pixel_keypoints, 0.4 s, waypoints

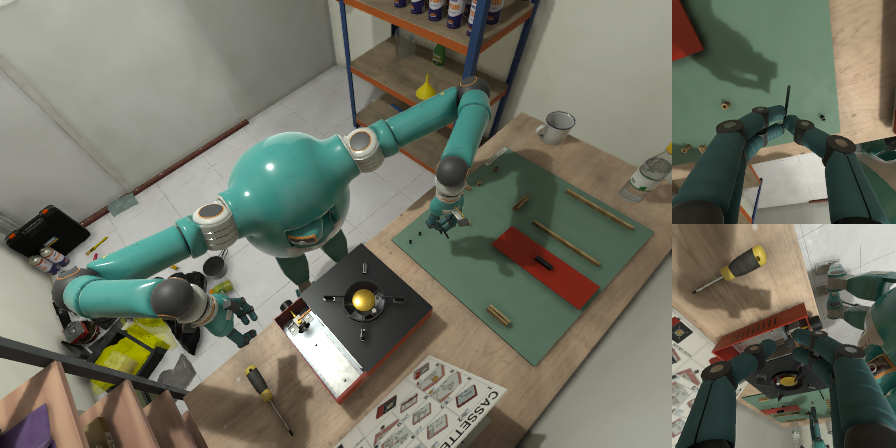R -200 236 806, 38 44 81, -32 -76 56, 17, tips 0 -18 145, 12 17 147, -12 16 146. L 302 4 984, 16 52 84, -92 38 -6, 0, tips 0 8 145, 12 -6 146, -12 -8 146. Base. Camera 972, -13 -54 -83

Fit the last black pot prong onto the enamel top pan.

R380632500415663497412637502t500500500i500501500m500501500 L566500443562537450570534447t500486493i500512494m500511495 B500500500
